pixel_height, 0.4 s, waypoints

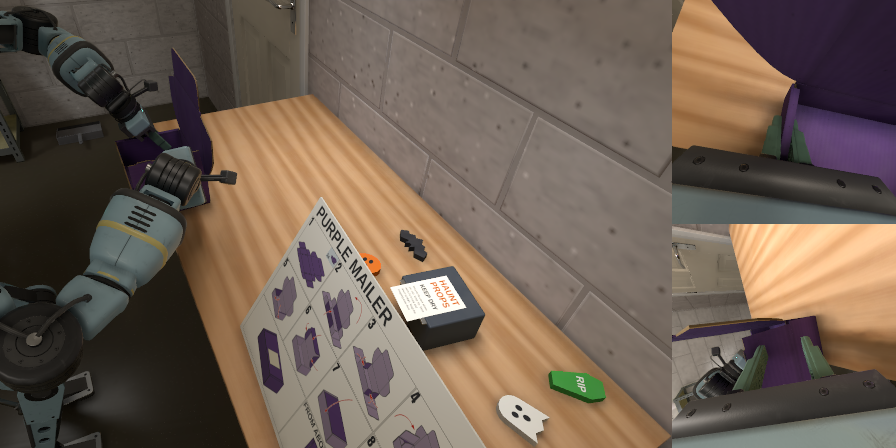R -275 558 748, -14 57 81, 28 81 -52, 48. L -421 636 989, 44 86 24, 49 0 -87, 9. Base. Camera 677, 4 67 74, 100 -6 0

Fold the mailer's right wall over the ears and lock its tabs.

R187174091492505489529 L164144039500500501491 B500500500
